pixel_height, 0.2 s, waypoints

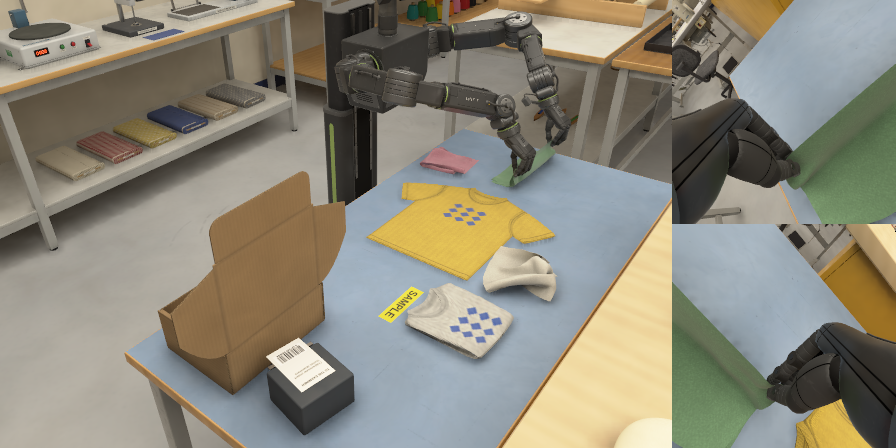R 499 825 1515, -9 99 6, 82 11 -57, 0, tips 13 30 104, 19 39 104, 4 39 104, -11 38 103, -23 40 92. L 649 824 1691, -7 99 7, -70 -10 71, 0, tips 12 -31 105, 15 -41 105, 4 -42 105, -11 -38 103, -24 -40 91. Base. Camera 882, -2 55 84, 100 4 0

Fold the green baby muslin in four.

R524182024504500506500t502519492i497493497m500497499r500501500l500500500 L557153025505500506500t503480492i502510496m500505497l500500500
